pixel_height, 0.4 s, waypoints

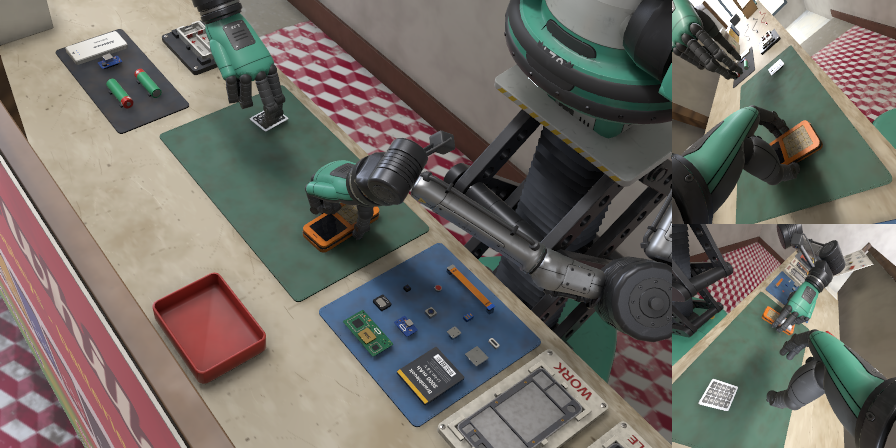R -82 781 926, 1 100 1, 58 0 -81, 61, tips 15 9 125, 23 84 125, 7 85 125, -10 40 66, -22 39 60. L 52 871 783, 0 100 3, 64 2 -77, 49, tips 15 -14 124, 24 -78 126, 6 -78 126, -10 -43 56, -22 -42 51. Base. Camera 886, 4 75 66, 100 -5 0

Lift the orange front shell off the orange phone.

R255102105500500500501t500500500i500499500m500500500r500500500l501500499 L342216016500500500506t500503500i500497500m500496500r500503503l501503503 B500500500
